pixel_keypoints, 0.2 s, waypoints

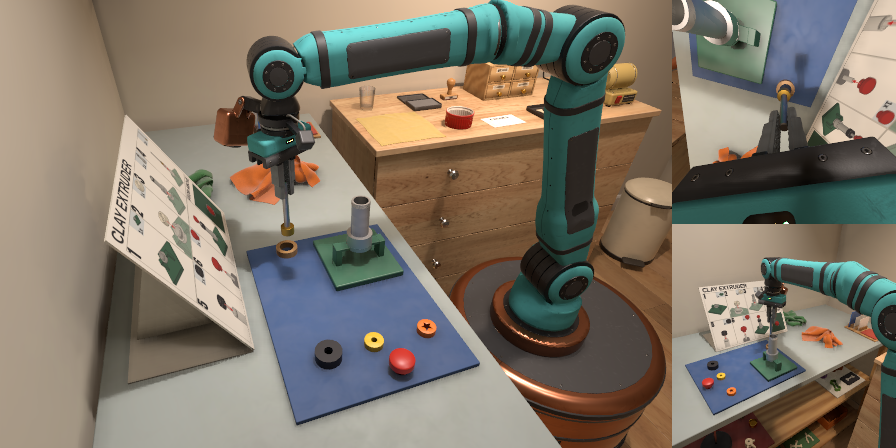R -97 -65 812, 0 81 58, -66 43 -61, 11. Camera 578, 1 -82 -58

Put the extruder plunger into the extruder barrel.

R455316452462410454456416459
